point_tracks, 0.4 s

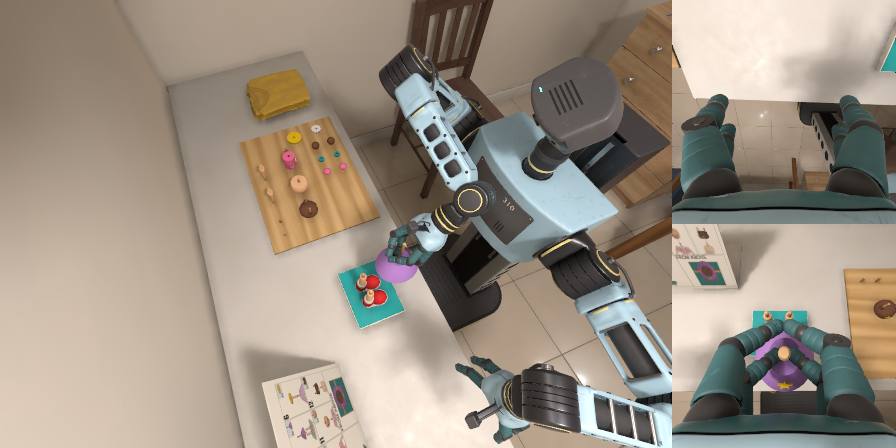R 142 74 768, -59 56 59, -36 -83 43, 0, tips 19 -7 130, 19 6 130, -19 10 131, -19 -9 131. L 298 342 644, 2 46 89, -39 -81 43, 112, tips 19 66 131, 19 -66 131, -19 -66 131, -19 66 131. Base. Camera 945, -2 -46 -89
0: (434.4, 226.1, 0.697)
1: (397.2, 258.0, 0.763)
2: (393.5, 250.6, 0.772)
3: (0.019, -0.007, 0.130)
4: (0.019, 0.006, 0.130)
5: (-0.019, 0.010, 0.131)
6: (-0.019, -0.009, 0.131)
10: (514.2, 397.4, 0.538)
11: (467.0, 363.1, 0.672)
12: (506.3, 432.8, 0.616)
13: (0.019, 0.066, 0.131)
14: (0.019, -0.066, 0.131)
15: (-0.019, -0.066, 0.131)
16: (-0.019, 0.066, 0.131)
base: (0.000, 0.000, 0.000)

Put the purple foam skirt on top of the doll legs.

0: (437.1, 230.7, 0.695)
1: (399.9, 262.9, 0.760)
2: (396.0, 255.4, 0.769)
3: (0.019, -0.005, 0.129)
4: (0.019, 0.004, 0.129)
5: (-0.019, 0.006, 0.129)
6: (-0.019, -0.005, 0.129)
10: (514.1, 397.0, 0.538)
11: (467.0, 362.7, 0.673)
12: (506.2, 432.4, 0.616)
